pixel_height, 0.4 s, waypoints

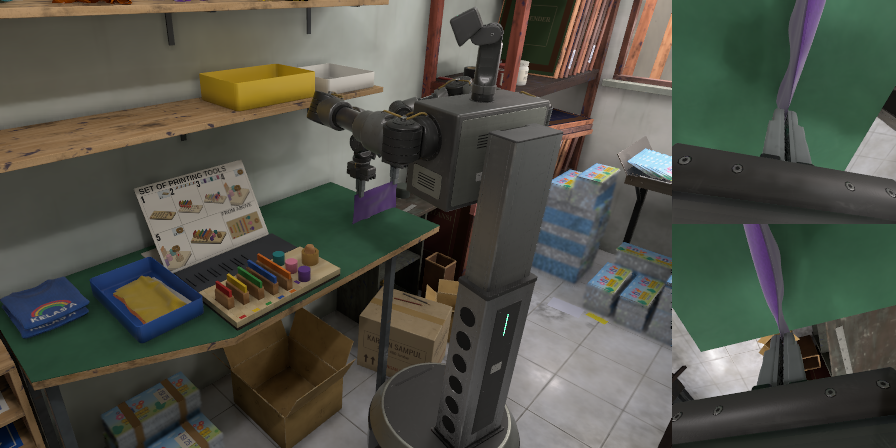R 254 753 1873, -1 100 0, -69 0 73, 3. L 108 754 1736, 0 100 0, 69 0 -72, 2. Base. Camera 895, 1 46 89, 100 -2 0

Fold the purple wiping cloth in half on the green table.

R393181139500500499502 L360194138500500500502 B500500500
